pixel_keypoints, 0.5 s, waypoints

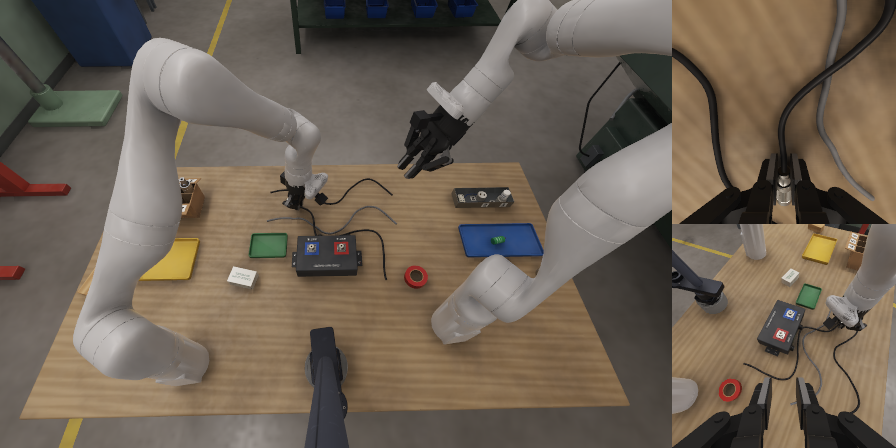R 168 -133 682, -53 63 58, -40 -78 49, 24. L -121 -68 968, -11 46 88, -54 72 -45, 12. Camera 1632, 0 -53 -85

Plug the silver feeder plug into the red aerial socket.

L462427490460464494463458488
